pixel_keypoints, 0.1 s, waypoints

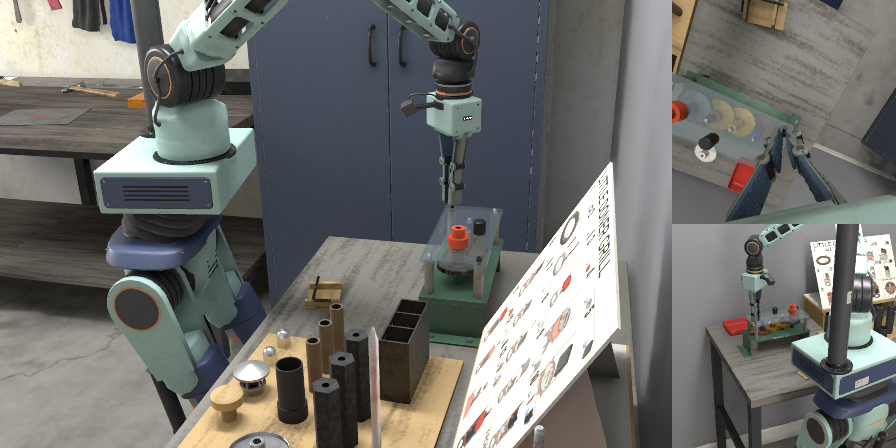R 215 -58 1426, 4 92 38, -38 -34 86, 8. Base. Camera 672, -5 -92 -38

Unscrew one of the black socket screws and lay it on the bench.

R614345497616442499611437494 B500500500
